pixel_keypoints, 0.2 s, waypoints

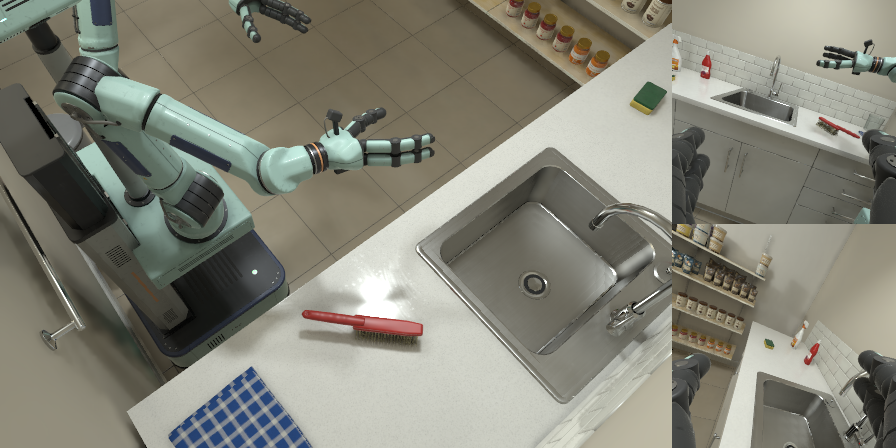R 130 -193 1085, 89 -34 31, 46 51 -73, 151, tips 0 -87 177, 15 86 179, -15 86 179. L -152 -529 1443, 69 68 -26, -65 43 -63, 152, tips 0 92 177, 15 -91 178, -15 -91 178. Camera 1253, -1 -47 -88

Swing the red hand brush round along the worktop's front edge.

R500409498535365494572417510t500510500i500490500m500490500 L415171500
